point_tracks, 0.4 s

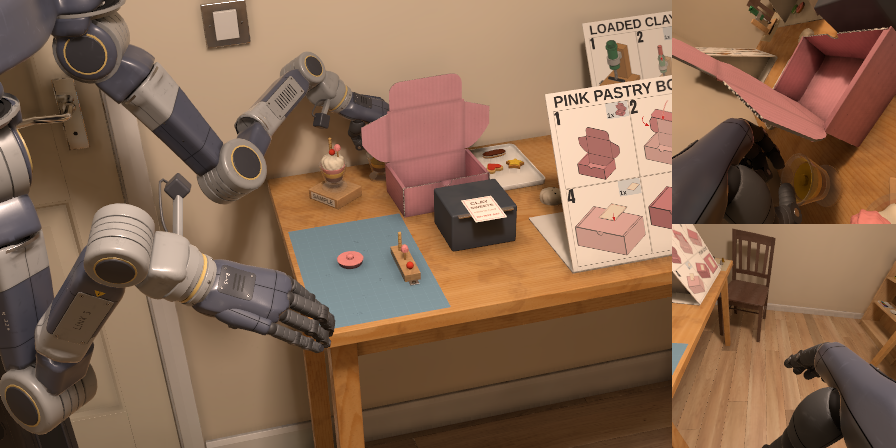R -69 118 1044, 22 54 81, 97 -3 -24, 96, tips 15 -12 123, 21 106 124, 4 106 125, -13 107 122, -28 104 102. L 89 -156 1758, 20 66 73, -98 14 14, 8, tips 18 -31 106, 18 -64 108, 6 -43 74, -10 -40 66, -21 -39 60. Base. Camera 828, -7 -86 -51
0: (249.0, 271.3, 0.946)
1: (233.9, 320.3, 1.058)
2: (324.7, 319.9, 1.030)
3: (0.015, -0.012, 0.123)
4: (0.021, 0.106, 0.124)
5: (0.004, 0.106, 0.125)
6: (-0.013, 0.107, 0.122)
7: (-0.028, 0.104, 0.102)
10: (368.4, 102.8, 1.670)
11: (371.6, 148.3, 1.760)
12: (384.9, 146.2, 1.756)
13: (0.018, -0.031, 0.106)
14: (0.018, -0.064, 0.108)
15: (0.006, -0.043, 0.074)
16: (-0.010, -0.040, 0.066)
17: (-0.021, -0.039, 0.060)
base: (0.000, 0.000, 0.000)

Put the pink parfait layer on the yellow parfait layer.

0: (248.8, 271.5, 0.946)
1: (233.8, 320.4, 1.058)
2: (324.6, 319.9, 1.029)
10: (345.2, 84.9, 1.640)
11: (349.2, 132.2, 1.729)
12: (363.7, 129.9, 1.725)
13: (0.018, -0.030, 0.107)
14: (0.018, -0.065, 0.108)
15: (0.006, -0.044, 0.075)
16: (-0.010, -0.041, 0.065)
